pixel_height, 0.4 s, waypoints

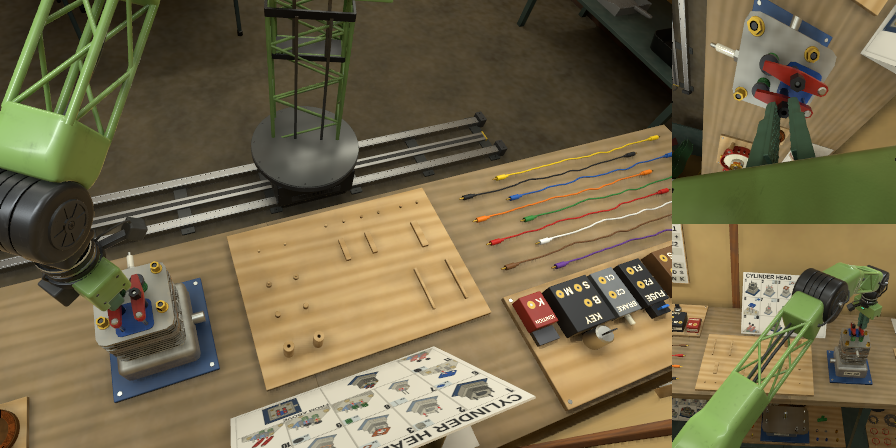R -281 632 240, 0 100 0, 84 0 -54, 13. Base. Camera 864, 8 85 53, 100 -9 0

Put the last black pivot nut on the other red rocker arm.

R112300231500576500487 B500500500
